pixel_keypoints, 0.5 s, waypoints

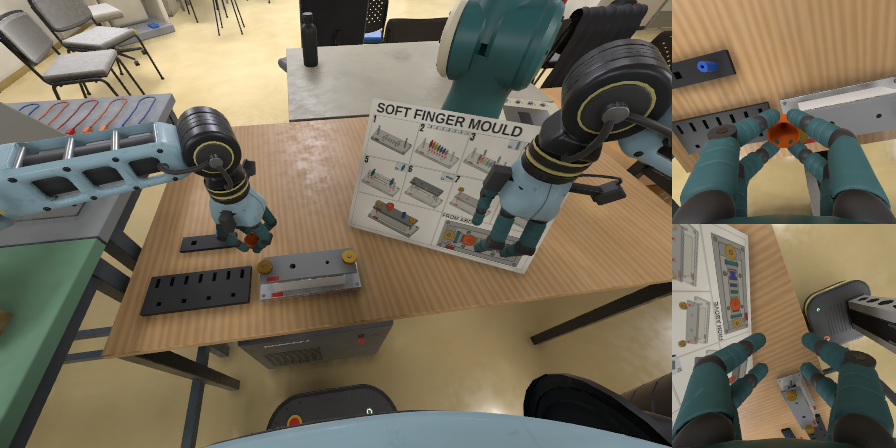R 246 16 407, 0 61 80, -25 77 -59, 36, tips 19 -26 131, 19 26 131, -19 26 131, -19 -26 131. L -162 30 503, -1 60 80, 100 8 -5, 6, tips 19 10 130, 19 -12 130, -19 -12 130, -19 12 130. Base. Camera 538, 0 -61 -79

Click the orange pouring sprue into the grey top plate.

R701428501652495497656533504i500500500m500500500r500500500 L443483482459542487448544481t500494498i500512495m500510495r500489495 B500500500
